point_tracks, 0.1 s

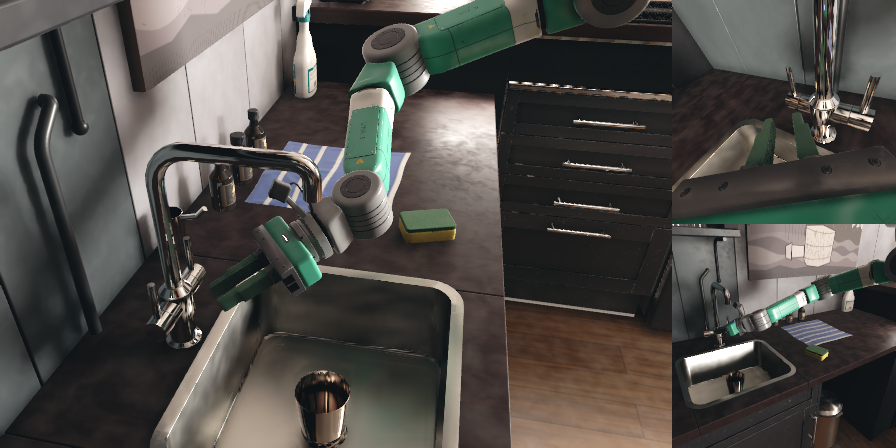R -148 92 768, -83 53 -16, -45 -48 75, 23. Base. Camera 1470, 0 -84 -54
0: (299.4, 243.9, 0.787)
1: (228.3, 302.1, 0.752)
2: (218.3, 283.4, 0.785)
base: (0.000, 0.000, 0.000)

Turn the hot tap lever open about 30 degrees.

0: (288.7, 232.8, 0.788)
1: (213.0, 283.4, 0.743)
2: (203.2, 265.3, 0.775)
